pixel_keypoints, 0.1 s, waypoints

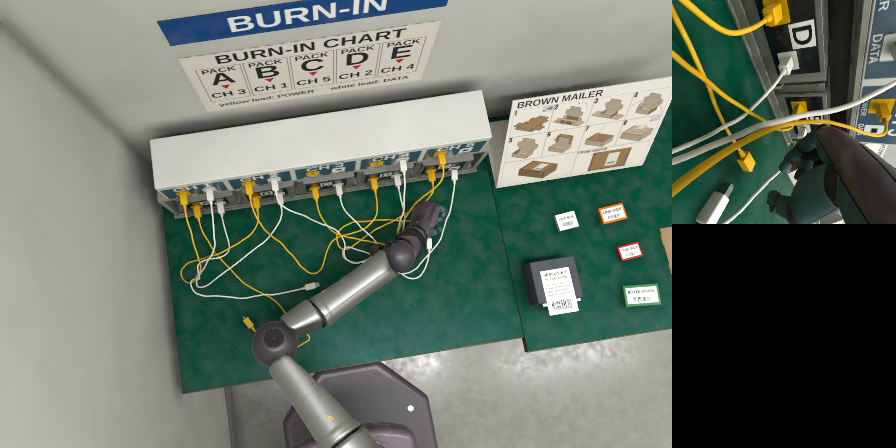R 271 -7 1547, 66 13 74, -1 -98 19, 13, tips 15 27 124, 15 67 125, 7 43 74, -10 40 66, -21 39 59. Base. Camera 1581, 0 -19 -98

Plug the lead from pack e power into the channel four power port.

R570481504596497505595483504t500500500i500500500m500500500r500500499l500500499 B500500500
